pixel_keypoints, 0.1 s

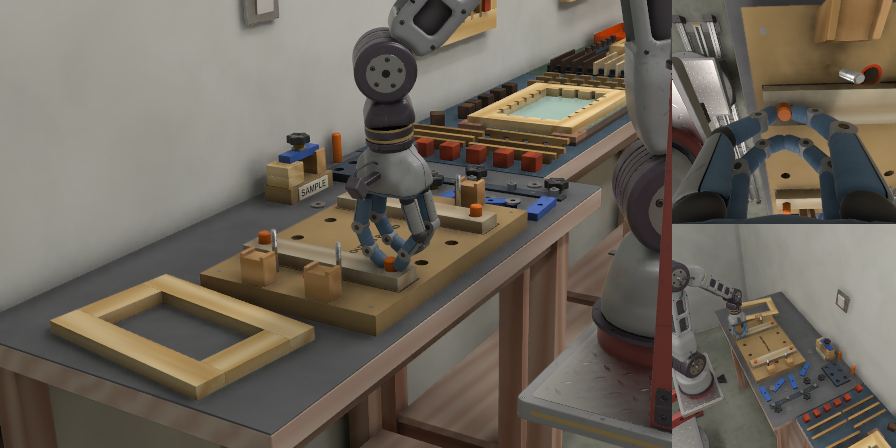R 81 38 1352, 9 90 42, -82 -16 54, 10, tips 18 -12 146, 18 14 146, -18 5 142, -18 -5 142. Base. Camera 531, -5 -94 -34

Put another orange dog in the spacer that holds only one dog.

R555417501568547503555543499t500518491i500472486m500481489r500520489 B500500500
